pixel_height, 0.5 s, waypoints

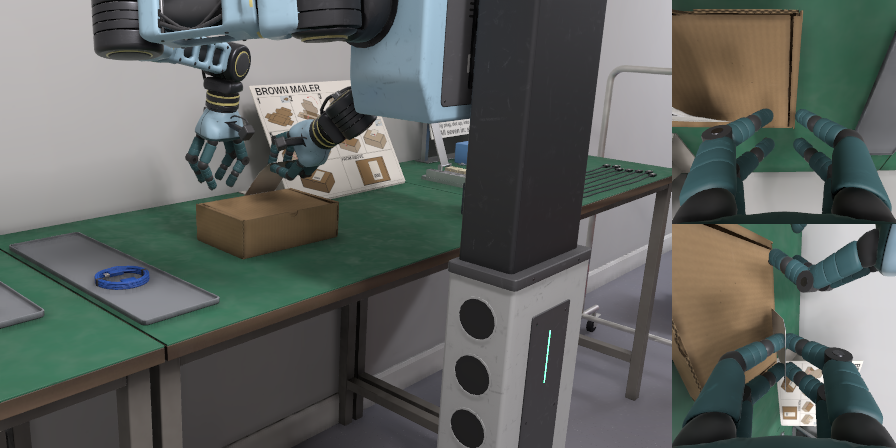R -96 274 1380, -57 53 62, -36 -85 39, 0, tips 19 -4 129, 19 6 129, -19 6 130, -19 -4 129. L -215 295 1337, -11 98 13, -74 1 -68, 22, tips 18 19 132, 19 -19 131, -19 -19 131, -19 19 131. Base. Camera 426, 1 27 96, 100 -3 0

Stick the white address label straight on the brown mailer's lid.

R289191101500500500500t500513493i500473481m500470479r500523485 L246178117489499490501t500500500i500500500m500500500r500501500 B500500500
